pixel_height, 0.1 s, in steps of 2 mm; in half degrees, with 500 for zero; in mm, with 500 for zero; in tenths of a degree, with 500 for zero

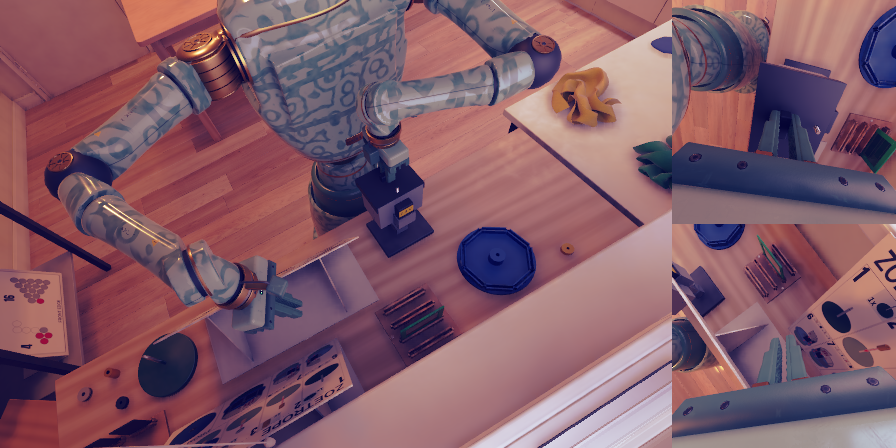R -184 619 200, 42 91 2, 5 -1 -100, 8. L 2 683 526, 1 100 0, 47 0 -88, 13. Base. Camera 1609, -15 85 50, 99 17 0

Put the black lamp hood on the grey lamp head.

R290308496500500500501 L387173462500500500527 B500500500
